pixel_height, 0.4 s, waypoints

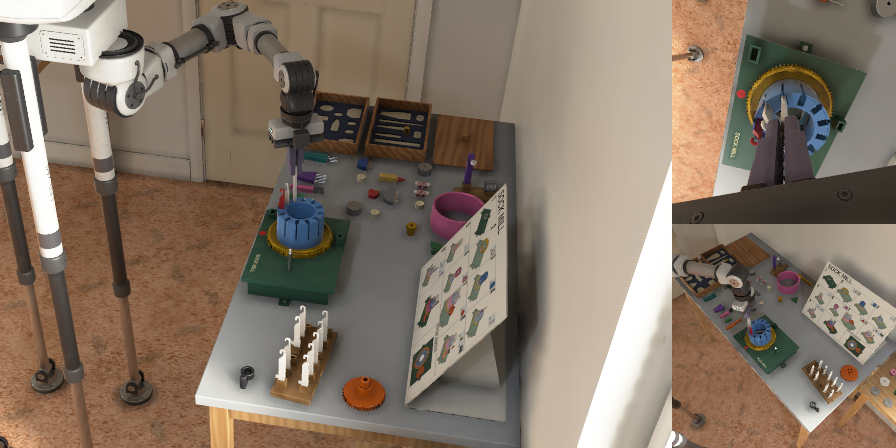R -35 1061 1638, 0 100 -1, 93 0 36, 4. Base. Camera 1272, 3 59 80, 100 -5 0

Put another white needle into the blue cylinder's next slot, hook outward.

R294171201500500500496 B500500500
